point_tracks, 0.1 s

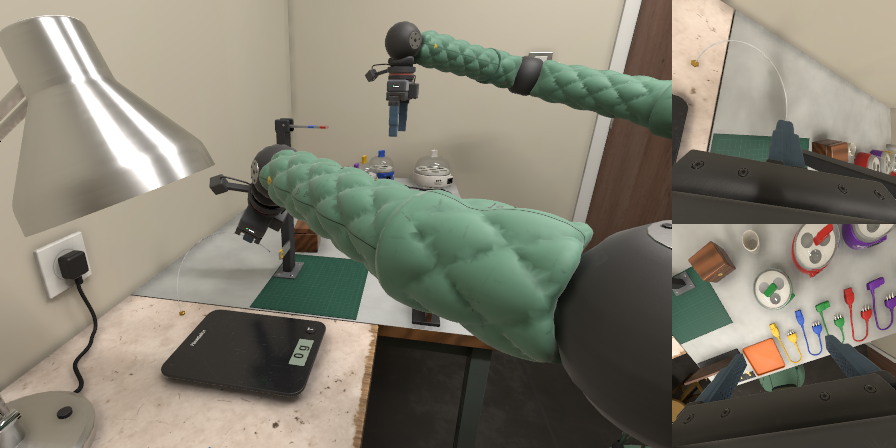R 163 -250 990, 0 94 35, 34 -33 88, 110. L -172 23 753, -40 50 77, 27 -74 62, 0. Camera 1171, 0 -94 -35
0: (399.8, 79.4, 0.947)
1: (391.8, 131.0, 0.933)
2: (401.5, 125.6, 1.047)
10: (264.3, 201.8, 0.661)
11: (251.0, 230.5, 0.760)
12: (247.0, 238.1, 0.747)

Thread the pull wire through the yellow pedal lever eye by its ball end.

0: (399.7, 79.4, 0.947)
1: (391.7, 131.0, 0.933)
2: (401.4, 125.6, 1.047)
10: (265.6, 204.0, 0.665)
11: (251.7, 232.1, 0.763)
12: (247.7, 239.7, 0.751)
